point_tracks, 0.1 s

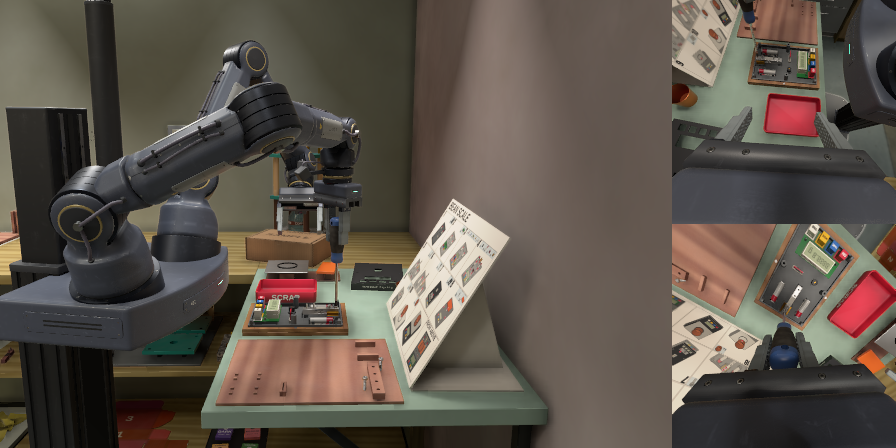R 2 29 1178, -1 98 20, -63 -16 76, 33. L -94 13 1403, 2 83 -56, -100 0 -4, 90. Base. Camera 443, 1 -98 -19
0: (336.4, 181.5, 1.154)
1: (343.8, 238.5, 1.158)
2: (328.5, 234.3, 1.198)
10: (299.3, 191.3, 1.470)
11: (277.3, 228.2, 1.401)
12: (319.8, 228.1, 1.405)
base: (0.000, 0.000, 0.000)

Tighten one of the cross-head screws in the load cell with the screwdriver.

0: (336.4, 182.7, 1.155)
1: (336.9, 238.5, 1.169)
2: (335.2, 236.5, 1.188)
10: (299.3, 191.2, 1.470)
11: (277.3, 228.2, 1.402)
12: (319.9, 228.0, 1.405)
